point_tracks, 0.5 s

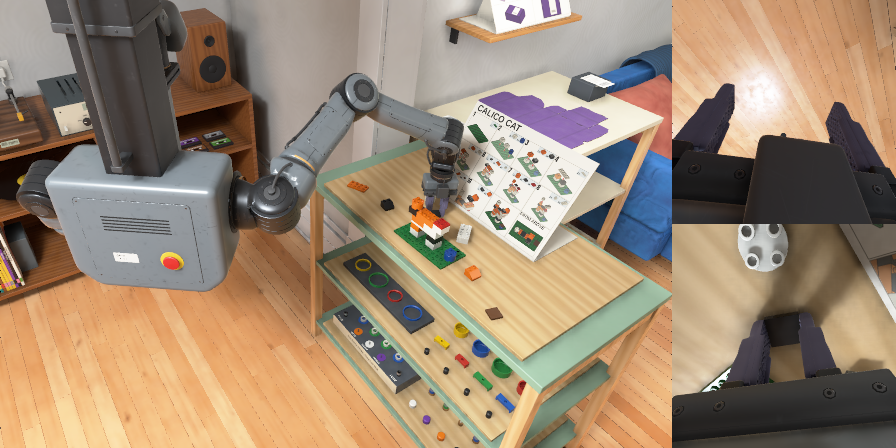R 297 -39 1581, -2 78 62, 100 -1 6, 31. L -523 -2 1827, -2 78 62, 100 7 -5, 94. Base. Camera 1755, 2 -78 -62
0: (440.1, 176.4, 1.506)
1: (425.7, 210.1, 1.580)
2: (442.6, 209.9, 1.582)
10: (178.3, 194.3, 1.753)
11: (200.0, 223.7, 1.825)
12: (167.6, 221.4, 1.830)
base: (0.000, 0.000, 0.000)

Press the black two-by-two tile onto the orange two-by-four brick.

0: (441.2, 170.7, 1.493)
1: (428.7, 204.9, 1.567)
2: (441.7, 204.8, 1.569)
10: (178.3, 194.3, 1.752)
11: (200.1, 223.7, 1.825)
12: (167.6, 221.5, 1.830)
